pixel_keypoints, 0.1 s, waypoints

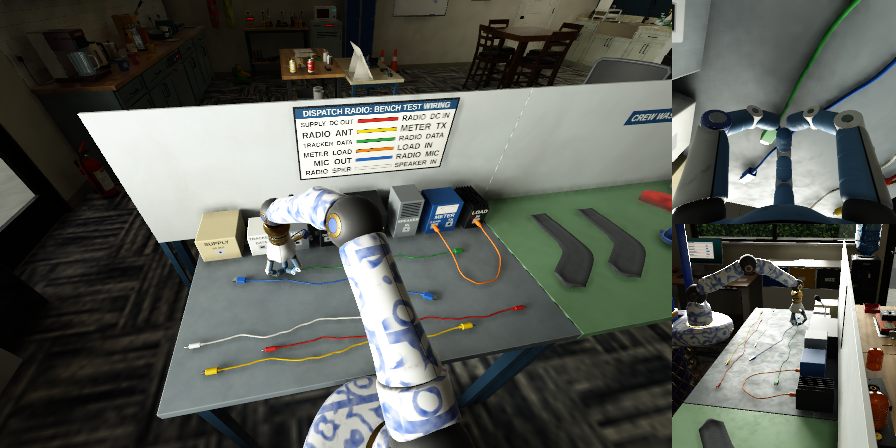R -165 154 885, -1 74 67, 15 66 -73, 9, tips 0 -14 132, 10 6 131, -10 6 131. Base. Head -10 42. Camera 722, 0 -74 -67

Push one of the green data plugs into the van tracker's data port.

R445532502450562506450576497t500499500i502501501m498501501 B500501500 E501500
